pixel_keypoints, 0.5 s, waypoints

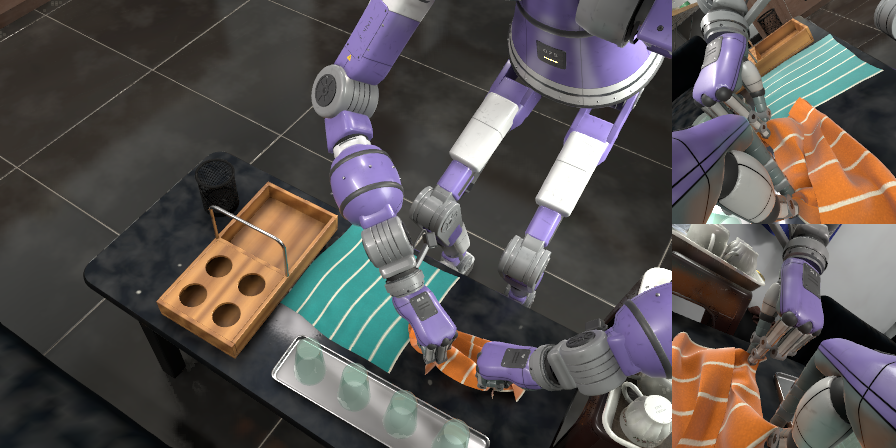R 174 226 1077, 14 78 61, 48 48 -73, 0, tips 13 31 124, 18 44 123, 7 45 63, -10 43 56. L 265 261 1054, 1 62 79, 89 35 -28, 0, tips 14 -38 125, 16 -53 126, 6 -44 64, -10 -42 57. Base. Camera 1485, 0 -62 -79

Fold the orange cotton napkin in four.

R602612474599680478607691479t503517495i502487494m500500501r500499501 L682672473666726477655718476t502481493i504519492m500499498r500499499 B500500500
